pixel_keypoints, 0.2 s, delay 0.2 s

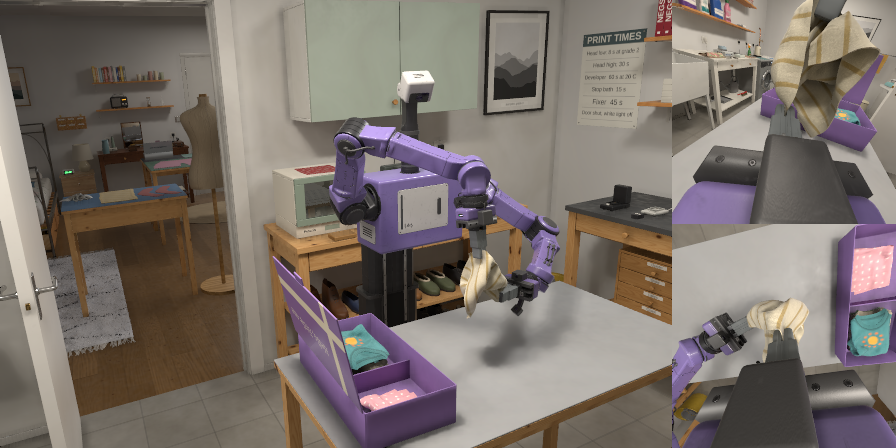R 374 77 1360, 12 99 11, -90 15 -41, 3. L 446 195 1411, -73 16 -66, -68 -17 71, 2. Base. Camera 786, -5 -96 -27

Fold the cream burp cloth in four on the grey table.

R636474502643541502639543503 L689584495662602500666604503 B500500500
